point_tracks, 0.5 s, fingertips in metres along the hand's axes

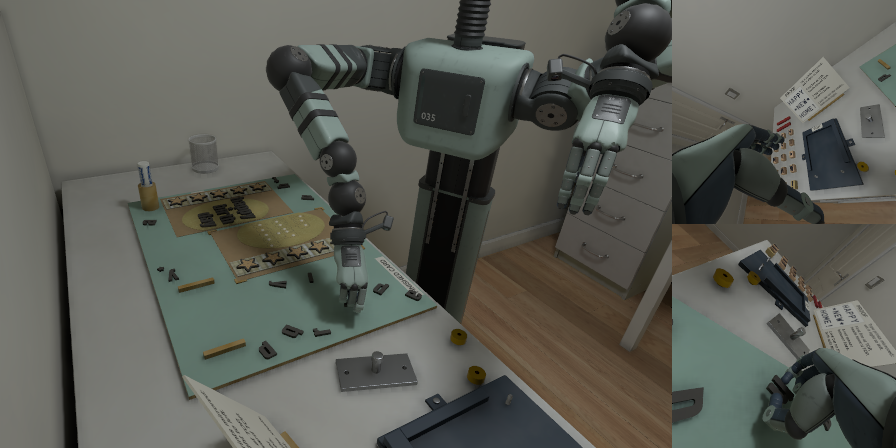R 34 152 845, -5 86 50, 10 51 -86, 8, tips 15 24 91, 15 52 92, 5 37 56, -8 34 50. L 305 -46 579, -5 86 51, 52 -41 75, 81, tips 13 10 103, 18 -89 104, 3 -89 105, -11 -90 102. Base. Camera 584, 5 -86 -50
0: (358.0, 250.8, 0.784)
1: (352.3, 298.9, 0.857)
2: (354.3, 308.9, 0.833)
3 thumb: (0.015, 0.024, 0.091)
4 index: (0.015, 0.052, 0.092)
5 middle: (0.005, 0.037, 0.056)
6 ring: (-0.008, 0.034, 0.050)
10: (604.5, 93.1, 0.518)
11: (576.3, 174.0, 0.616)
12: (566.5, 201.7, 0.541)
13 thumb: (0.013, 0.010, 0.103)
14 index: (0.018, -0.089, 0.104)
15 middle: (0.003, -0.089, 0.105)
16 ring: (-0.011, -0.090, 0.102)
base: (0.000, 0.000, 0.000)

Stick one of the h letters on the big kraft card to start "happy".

0: (357.0, 249.0, 0.784)
1: (351.7, 298.8, 0.853)
2: (353.1, 305.8, 0.836)
3 thumb: (0.015, 0.030, 0.088)
4 index: (0.016, 0.046, 0.089)
5 middle: (0.005, 0.038, 0.053)
6 ring: (-0.008, 0.035, 0.048)
10: (604.1, 93.1, 0.518)
11: (576.2, 174.1, 0.616)
12: (566.4, 201.7, 0.541)
